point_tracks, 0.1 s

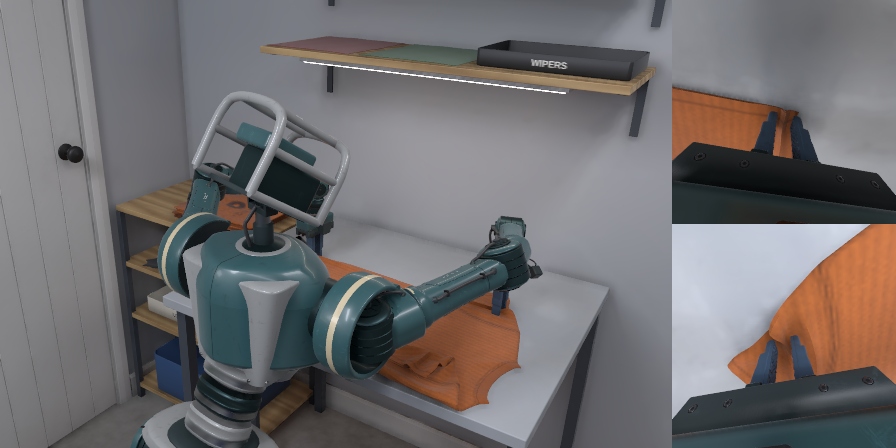R 402 207 1580, -3 93 38, -63 28 -72, 20. L -61 88 1843, -2 93 38, 63 -28 72, 20. Base. Camera 1601, 2 -92 -38
0: (504.1, 262.9, 1.534)
1: (501.6, 303.8, 1.594)
2: (494.4, 309.8, 1.565)
10: (314.3, 214.7, 1.798)
11: (318.4, 251.3, 1.858)
12: (309.2, 255.7, 1.829)
base: (0.000, 0.000, 0.000)

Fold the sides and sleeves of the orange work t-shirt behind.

0: (503.2, 264.8, 1.533)
1: (500.4, 306.1, 1.591)
2: (493.7, 311.6, 1.565)
10: (313.1, 216.2, 1.797)
11: (317.2, 252.9, 1.856)
12: (308.4, 257.1, 1.829)
